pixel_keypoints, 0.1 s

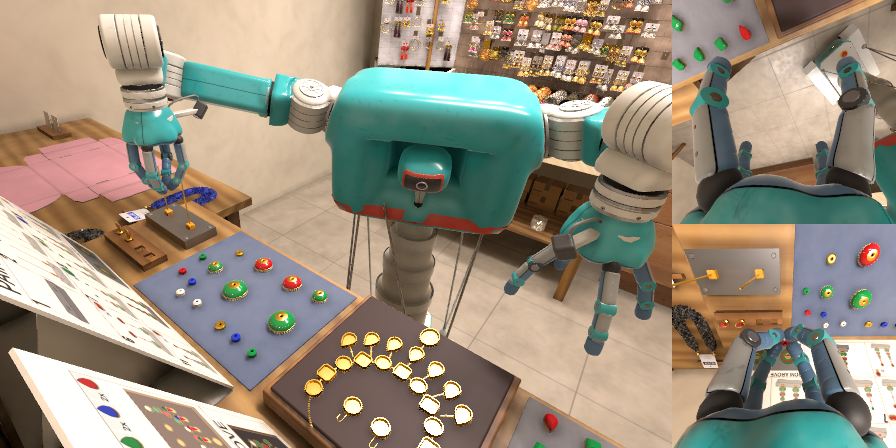R -286 -68 631, -3 85 52, 9 52 -85, 8, tips 0 -8 123, 9 0 123, 0 13 123, -12 0 123. L 291 91 460, -3 85 53, -97 -16 20, 126, tips 0 73 123, 73 0 123, 0 -73 123, -73 0 123. Base. Camera 431, 3 -85 -53

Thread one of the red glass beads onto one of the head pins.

R323301553339404543336410555t500506497i493501496m499490495r509501495 L779482500674592500804628500 B500500500
